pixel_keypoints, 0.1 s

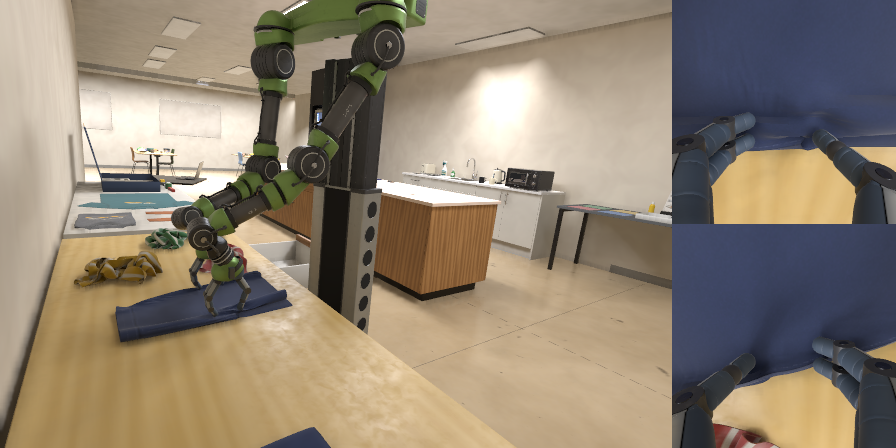R -422 196 1236, -7 98 21, -84 5 -54, 57, tips 0 -38 145, 12 36 146, -12 37 147. L -313 240 1062, -8 98 21, 84 -5 54, 57, tips 0 38 145, 12 -36 147, -12 -37 146. Base. Camera 1309, 7 -98 -21

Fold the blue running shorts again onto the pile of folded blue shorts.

R374538501387586503360592499t500501500i500500500m500500500 L392569501405623503376631499t500500500i500500500m500500500 B500500500
